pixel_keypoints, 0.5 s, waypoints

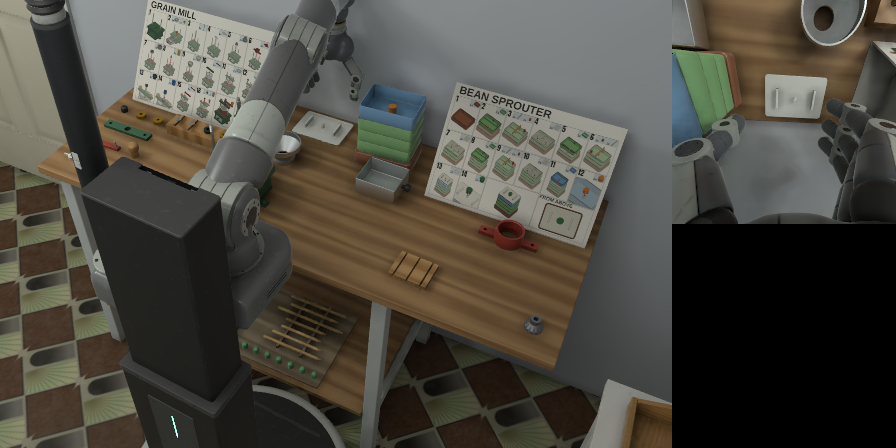R -10 -374 1973, -3 71 70, -90 -32 29, 106, tips 0 -66 176, 30 63 178, 0 63 178, -30 64 178. Base. Camera 1282, 2 -71 -70

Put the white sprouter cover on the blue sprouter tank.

R488286546507349544466328544t500500500i500500500m500500500r500500500
